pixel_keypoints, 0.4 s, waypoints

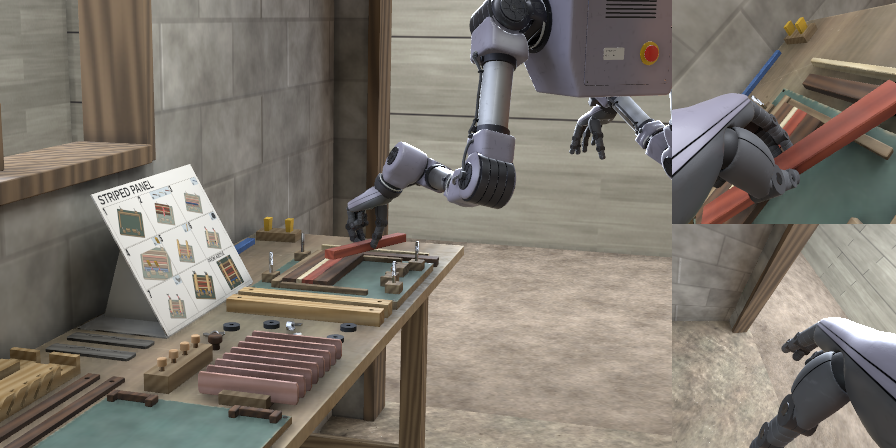R 679 -192 2752, -1 98 20, -39 -19 90, 96, tips 15 -12 123, 26 105 124, 5 106 125, -16 106 122, -40 102 103. L 74 40 2358, -3 98 18, 79 13 -60, 20, tips 14 -31 124, 22 -66 125, 5 -66 125, -12 -42 56, -28 -40 51. Base. Camera 597, 1 -98 -20

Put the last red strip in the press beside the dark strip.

R752325500763396500737388500t500500500i500500500r500500500 L528462474531542477520540470t505466485i499518494m500518492r500501501l500500500 B500500500
